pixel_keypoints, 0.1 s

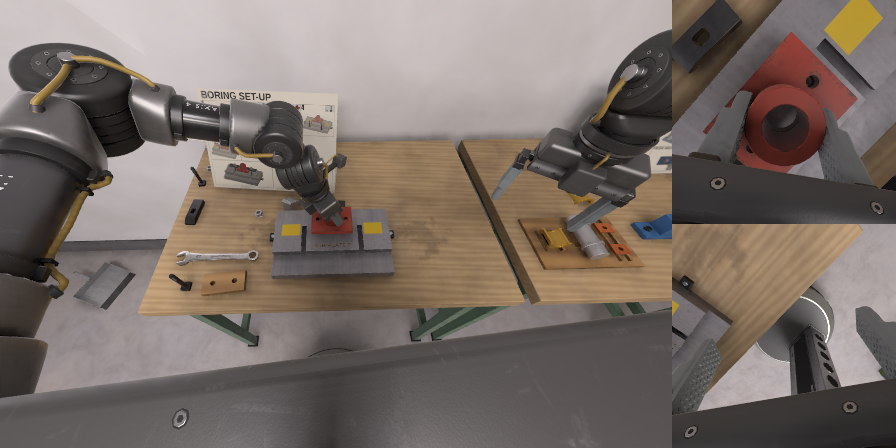R 337 -29 412, 0 56 83, 84 46 -31, 110. L -10 -28 644, 28 38 88, 53 71 -47, 51. Base. Camera 638, 0 -56 -83

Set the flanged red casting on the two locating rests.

R761388497658449498742500498 L479452505502497508490473501 B500500500
